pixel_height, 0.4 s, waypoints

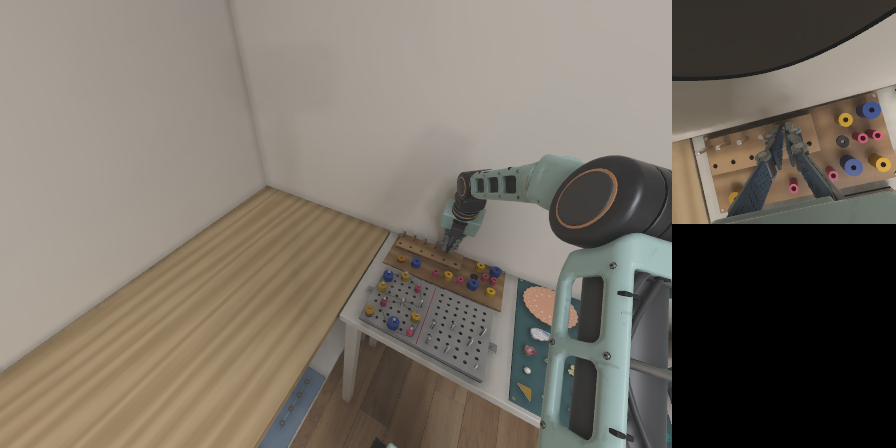R 357 599 570, 13 96 23, 86 0 -50, 6. Base. Camera 646, 0 66 75, 100 0 0

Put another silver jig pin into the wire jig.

R451240080500500500494 B500500500
